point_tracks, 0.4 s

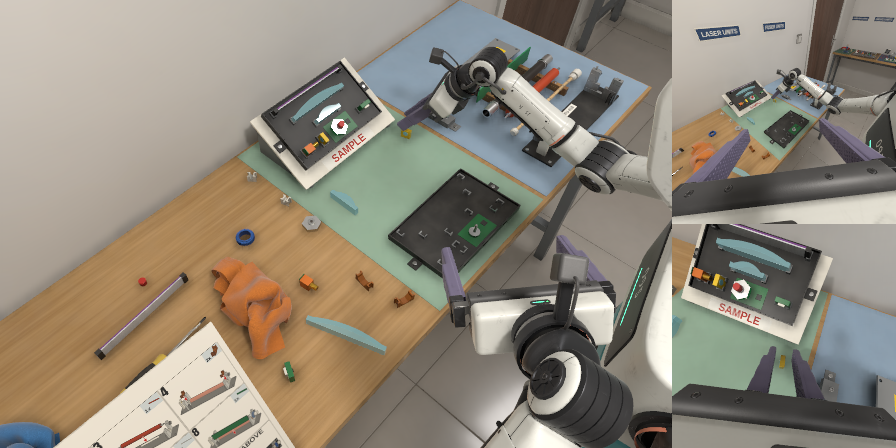R 169 -247 1310, -51 25 82, 48 -71 51, 30. L 208 37 682, 5 -40 92, 99 -11 -10, 128. Base. Camera 963, -2 -60 -80
0: (440.4, 96.2, 1.211)
1: (402.0, 124.8, 1.298)
2: (410.8, 111.9, 1.323)
10: (530.6, 305.3, 0.572)
11: (566.2, 246.7, 0.674)
12: (443.3, 259.4, 0.689)
base: (0.000, 0.000, 0.000)

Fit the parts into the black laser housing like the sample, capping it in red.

0: (440.1, 101.8, 1.224)
1: (402.1, 129.7, 1.310)
2: (410.8, 116.8, 1.335)
